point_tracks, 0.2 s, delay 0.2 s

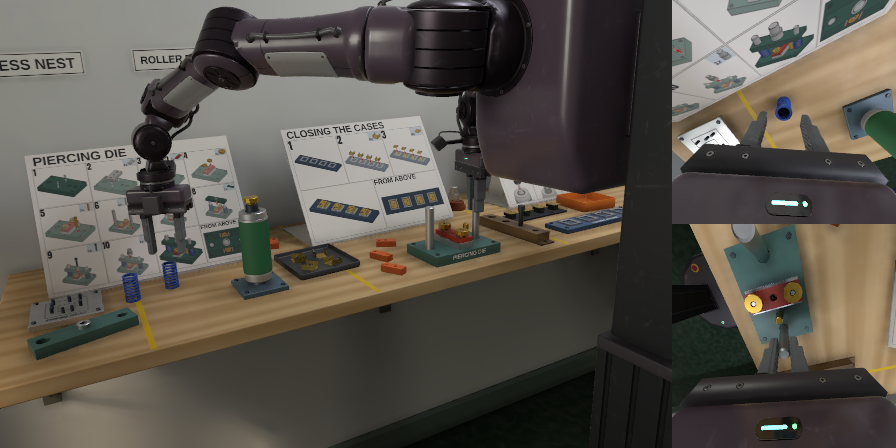R 308 -41 1174, 5 96 27, -28 -25 93, 15. L -332 45 1047, 5 96 28, 100 -3 -8, 48. Base. Camera 399, -5 -96 -28
0: (475.9, 150.3, 1.142)
1: (478.9, 206.4, 1.158)
2: (470.6, 202.9, 1.191)
10: (157.1, 186.4, 1.014)
11: (182.7, 245.6, 1.045)
12: (149.3, 246.6, 1.050)
base: (0.000, 0.000, 0.000)

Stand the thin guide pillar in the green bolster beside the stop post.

0: (476.2, 150.5, 1.142)
1: (480.8, 207.1, 1.153)
2: (469.7, 202.5, 1.197)
10: (157.2, 186.1, 1.014)
11: (182.8, 245.4, 1.045)
12: (149.4, 246.3, 1.050)
